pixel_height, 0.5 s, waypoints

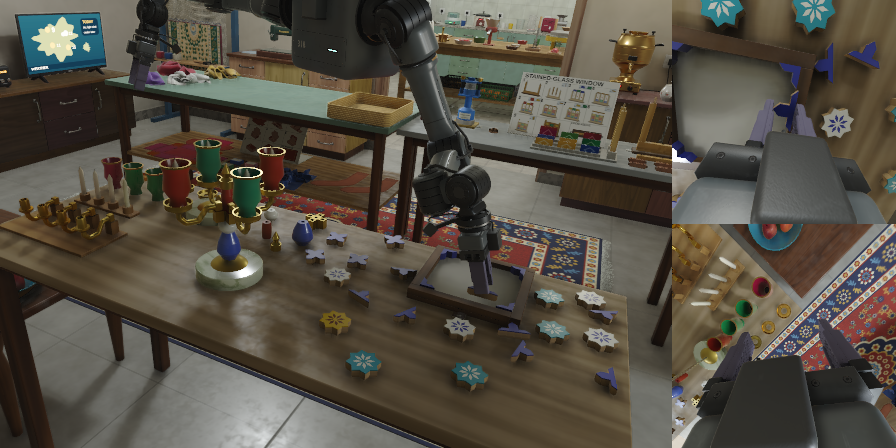R -581 309 1594, -26 95 -17, -47 3 88, 94. L 332 542 915, 28 95 -14, -44 0 -90, 30. Base. Camera 605, 2 42 91, 100 -6 0

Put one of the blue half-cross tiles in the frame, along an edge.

R136082296 L482285055500499500496 B500500500
